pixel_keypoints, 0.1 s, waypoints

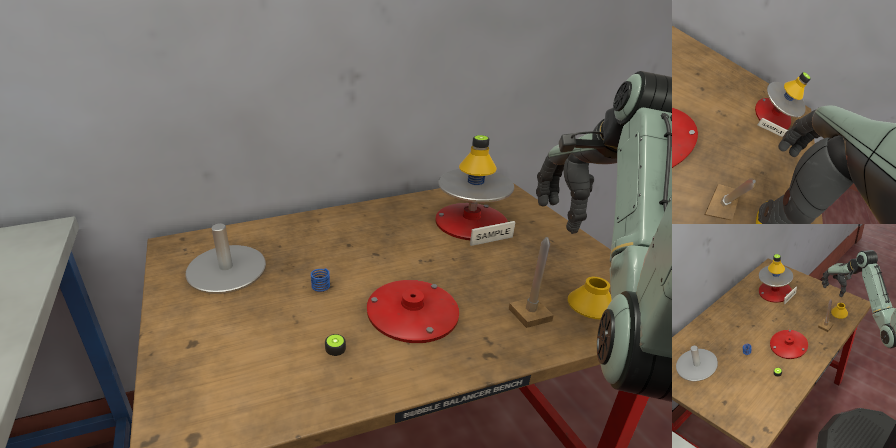R 405 -27 864, 3 86 51, -5 -51 86, 77, tips 20 7 149, 30 102 150, 8 105 150, -13 48 80. Base. Camera 669, -4 -86 -51

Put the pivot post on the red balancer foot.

R737401502733509511714478492t500511500i500490500m500489500r500500500 B500500500
